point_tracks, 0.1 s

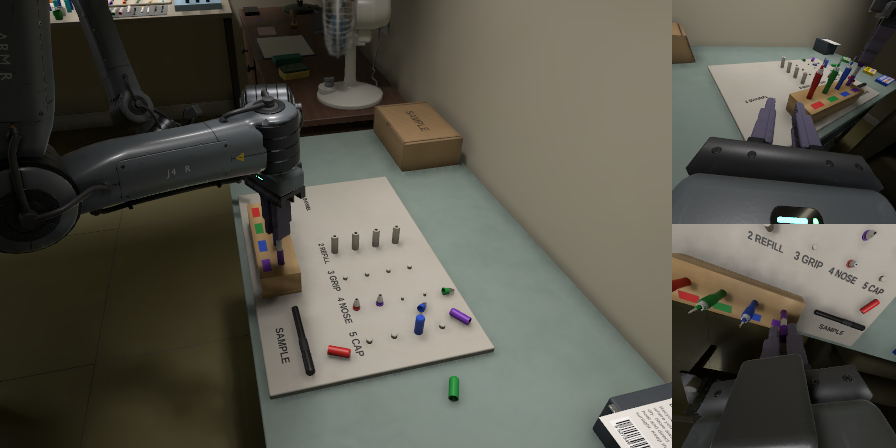R -97 6 809, -1 80 60, 69 44 -58, 13. L -204 -112 1038, 90 40 -19, -40 55 -74, 26. Base. Camera 1409, 0 -80 -60
0: (271.5, 163.7, 0.737)
1: (270.6, 222.4, 0.818)
2: (282.8, 231.0, 0.799)
10: (192.6, 149.9, 1.061)
11: (233.9, 175.8, 1.021)
12: (245.5, 165.9, 1.055)
base: (0.000, 0.000, 0.000)

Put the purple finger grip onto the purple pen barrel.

0: (271.4, 163.6, 0.737)
1: (271.3, 222.8, 0.817)
2: (281.9, 230.3, 0.800)
10: (192.7, 150.0, 1.061)
11: (234.0, 175.9, 1.021)
12: (245.6, 166.0, 1.055)
base: (0.000, 0.000, 0.001)
